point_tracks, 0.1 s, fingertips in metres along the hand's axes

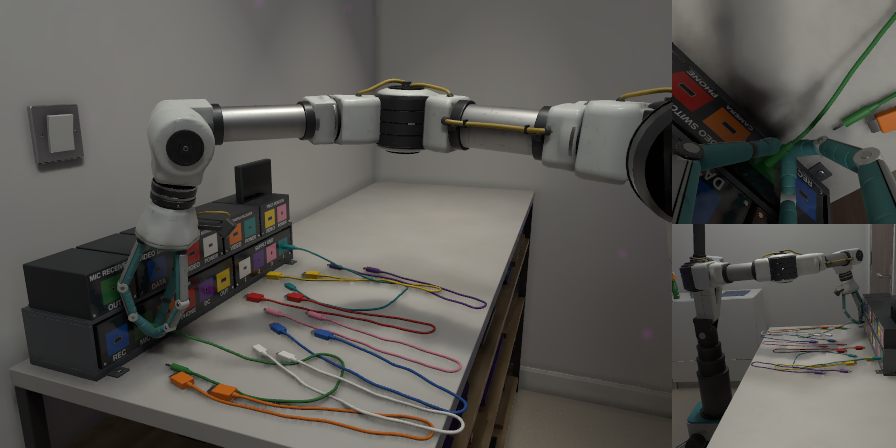R -269 154 810, -23 91 35, -15 32 -93, 4, tips 0 -9 197, 5 7 199, -2 6 198. Base. Camera 393, -1 -97 -25
0: (164.1, 254.8, 0.768)
1: (158.0, 322.3, 0.821)
2: (150.6, 330.3, 0.799)
3 thumb: (0.000, -0.009, 0.197)
4 index: (0.005, 0.007, 0.199)
5 middle: (-0.002, 0.006, 0.198)
base: (0.000, 0.000, 0.000)

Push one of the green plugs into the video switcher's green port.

0: (163.7, 254.2, 0.769)
1: (162.5, 315.5, 0.840)
2: (143.6, 335.7, 0.783)
3 thumb: (0.000, 0.014, 0.188)
4 index: (-0.024, -0.014, 0.182)
5 middle: (0.024, -0.014, 0.182)
